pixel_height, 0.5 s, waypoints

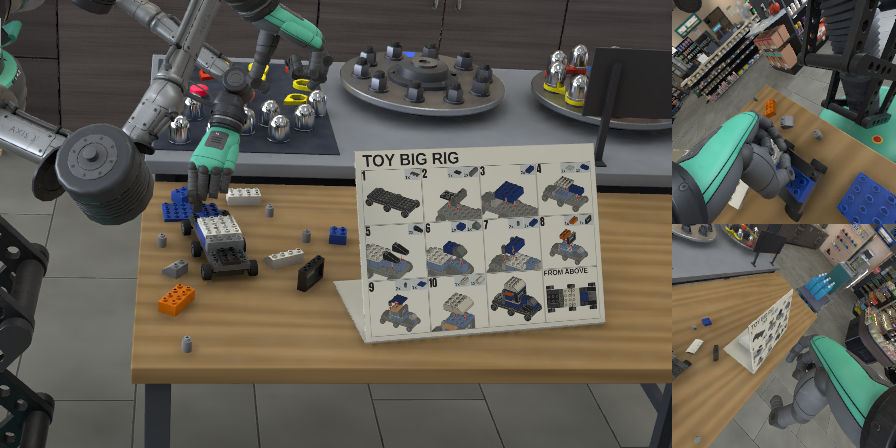R -19 552 1466, 0 100 0, 92 0 40, 36, tips 15 12 112, 15 82 114, 6 43 74, -10 40 66, -21 39 59. L -167 893 1773, -8 99 -8, 21 9 97, 0, tips 18 -35 106, 19 -55 108, 6 -44 70, -10 -41 62, -22 -40 56. Base. Camera 969, 4 46 89, 100 -8 0

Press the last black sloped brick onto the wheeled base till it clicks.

R288089416500500500501t500500500i500501500m500500500r500500500l500500500 L198213056500500500500t500499499i500501499m500500500r500500500l500500500 B500500500
